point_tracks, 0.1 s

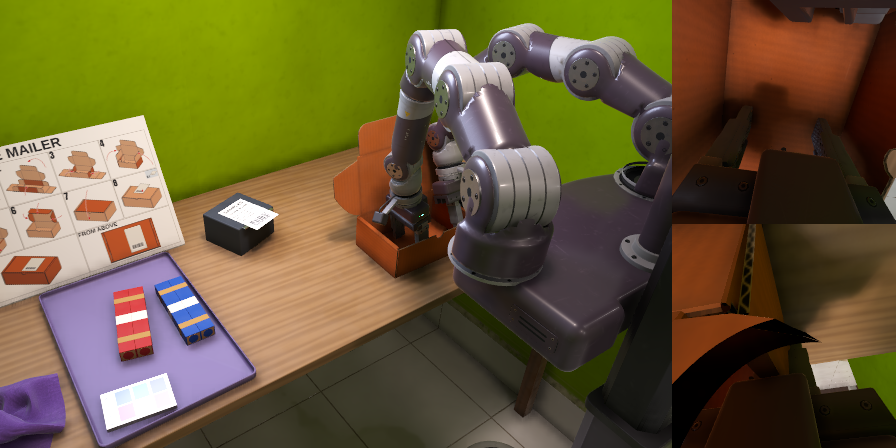R 299 10 1351, 24 95 18, 83 -30 48, 15. L 171 39 1327, 15 75 65, 57 47 -67, 70. Base. Camera 790, 2 -83 -56
0: (452.1, 177.9, 1.329)
1: (457.1, 229.6, 1.343)
2: (467.7, 225.1, 1.360)
10: (405.8, 199.5, 1.249)
11: (422.5, 249.6, 1.296)
12: (396.8, 230.3, 1.357)
base: (0.000, 0.000, 0.000)

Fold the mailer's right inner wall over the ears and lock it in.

0: (452.5, 182.5, 1.333)
1: (458.7, 233.9, 1.346)
2: (468.5, 229.6, 1.362)
10: (405.6, 202.7, 1.252)
11: (422.1, 252.6, 1.300)
12: (396.7, 233.1, 1.361)
